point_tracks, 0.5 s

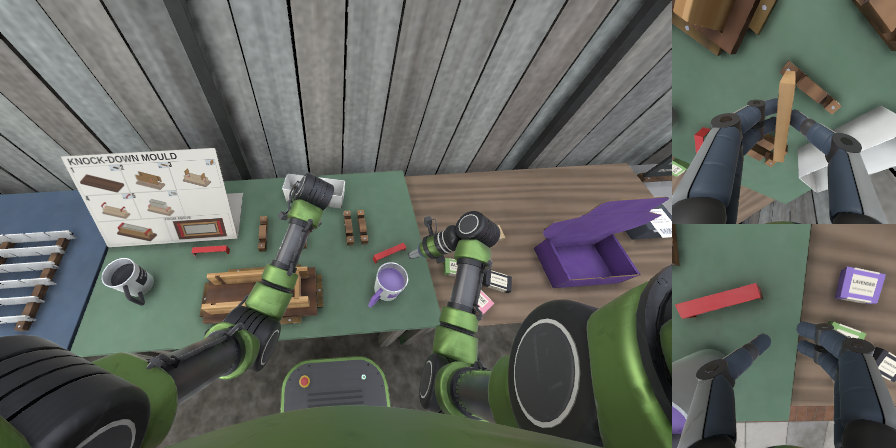R 275 90 876, 4 25 97, 96 -27 3, 28, tips 0 -23 146, 12 22 146, -12 22 146. L -87 -2 889, 3 54 84, -60 -67 45, 5, tips 0 12 144, 12 -10 147, -12 -11 146. Base. Camera 1704, 0 -51 -86
0: (434.7, 245.1, 0.760)
1: (415.7, 253.9, 0.875)
2: (430.5, 249.6, 0.876)
3: (0.000, -0.023, 0.146)
4: (0.012, 0.022, 0.146)
5: (-0.012, 0.022, 0.146)
10: (302.7, 199.2, 0.788)
11: (305.4, 219.6, 0.895)
12: (309.8, 224.9, 0.883)
13: (0.000, 0.012, 0.144)
14: (0.012, -0.010, 0.147)
15: (-0.012, -0.011, 0.146)
base: (0.000, 0.000, 0.000)

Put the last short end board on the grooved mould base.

0: (434.7, 245.1, 0.759)
1: (415.6, 253.9, 0.875)
2: (430.5, 249.6, 0.876)
10: (255.0, 217.1, 0.730)
11: (264.1, 238.4, 0.834)
12: (269.5, 241.1, 0.828)
13: (0.000, -0.017, 0.126)
14: (0.012, 0.017, 0.132)
15: (-0.012, 0.014, 0.132)
